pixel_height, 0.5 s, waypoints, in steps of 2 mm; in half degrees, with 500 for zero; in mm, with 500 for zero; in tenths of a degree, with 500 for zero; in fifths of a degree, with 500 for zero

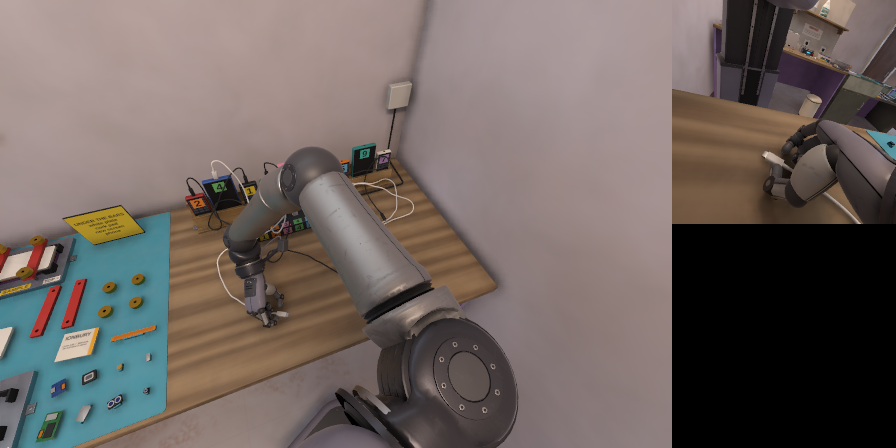R -133 632 239, 48 87 -12, -15 -5 -99, 9, tips 15 24 91, 15 55 92, 6 37 62, -8 33 56. Base. Head -45 51. Camera 1487, 0 78 63, 100 0 0

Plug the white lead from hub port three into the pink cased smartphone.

R279313424500500500498t499503500i500498500m500500500r500500500 B500500500 E501500
